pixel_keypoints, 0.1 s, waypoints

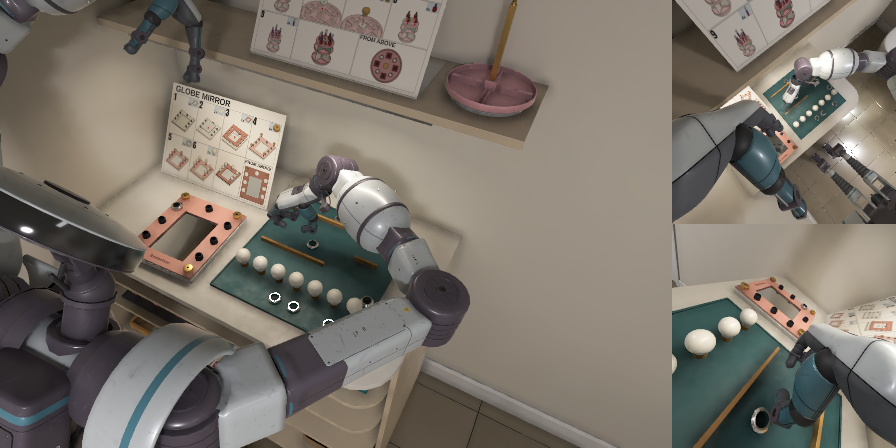R -120 13 1347, -3 70 71, -96 -22 18, 25, tips 24 27 134, 25 89 135, 8 54 93. L -336 -322 922, -30 95 8, -53 -10 -84, 119, tips 21 14 152, 30 -130 154, 6 -130 154. Base. Camera 1017, 3 -71 -70

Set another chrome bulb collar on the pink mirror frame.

R464459498474509498456504498t500500500i500500500m500500499 L345166501298233500357275501 B500500500
